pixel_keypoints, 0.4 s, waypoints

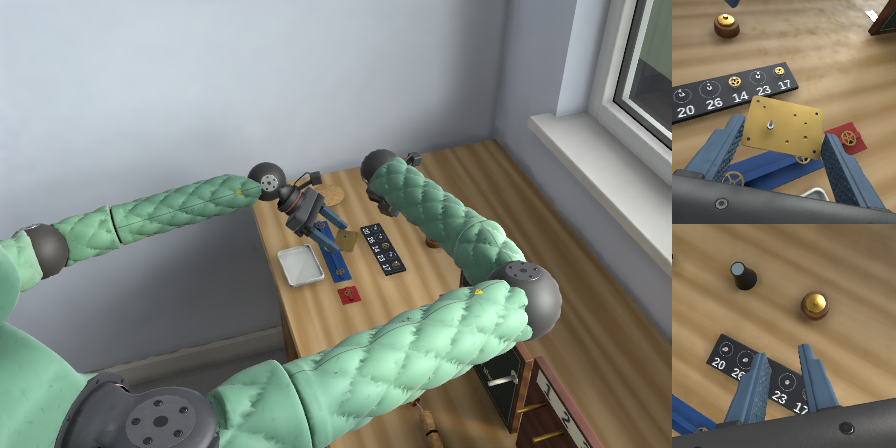R 155 -24 1629, 29 42 86, 83 33 -44, 27. L 3 28 1632, 76 59 26, -25 64 -73, 69. Camera 1872, -4 -76 -65

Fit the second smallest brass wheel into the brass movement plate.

R537482538541509536557518537 L430449520462514519474482513
